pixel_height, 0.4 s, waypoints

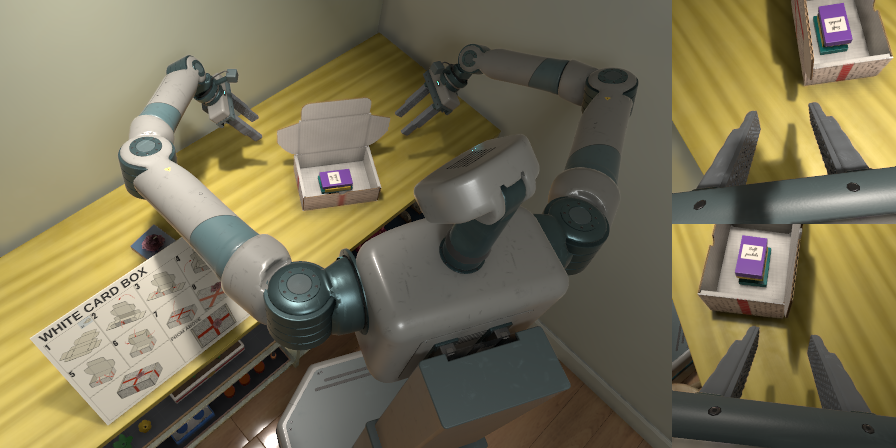R 291 1205 1031, -56 82 -13, -19 3 98, 56. L -119 1205 985, 57 82 11, 21 -1 -98, 56. Base. Camera 1367, 7 86 50, 100 -8 0

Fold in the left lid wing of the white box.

R403121162 L256121163501500501500 B500500500
